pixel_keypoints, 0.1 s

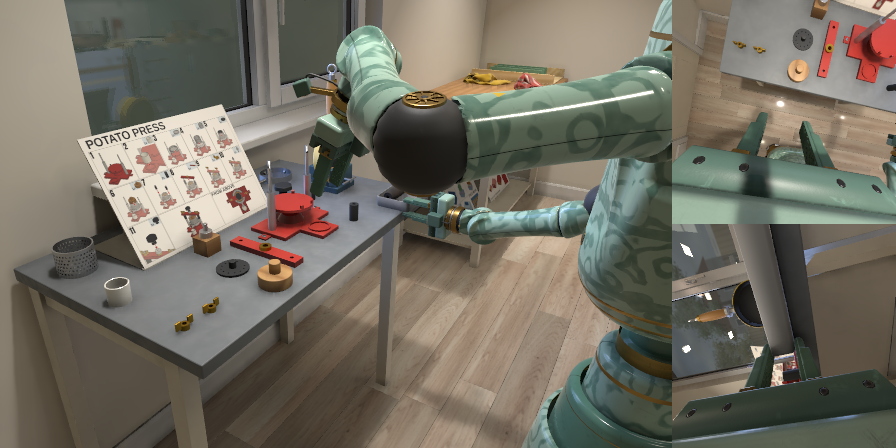R 195 -45 1364, -81 -24 53, 1 91 42, 29. L -14 -68 827, -29 77 56, 54 -36 76, 46. Base. Camera 1312, 1 -91 -42

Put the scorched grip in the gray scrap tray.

R612489500571469504570479496 L513339500 B500500500
